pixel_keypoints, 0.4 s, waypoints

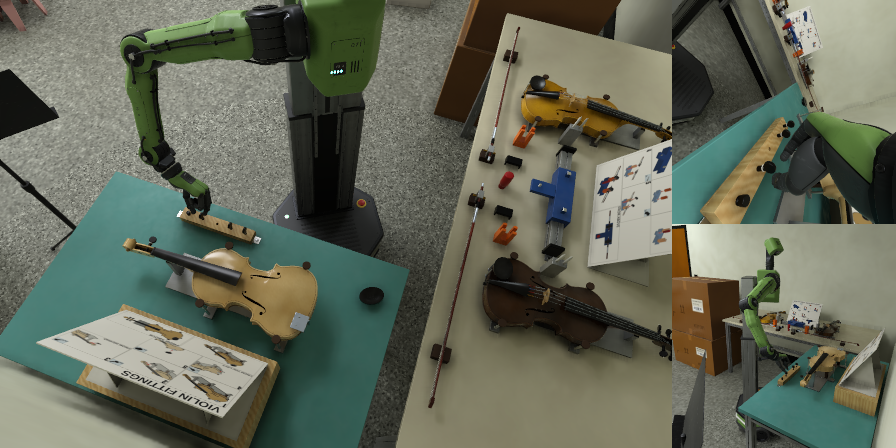R -429 -41 1364, -5 84 54, 98 13 -12, 11, tips 15 28 124, 15 65 125, 6 44 75, -10 40 66. Base. Camera 1289, 3 -45 -89

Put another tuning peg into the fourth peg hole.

R364433514363481515369484515t500504500i500497500m500500499r500500500 B500500500
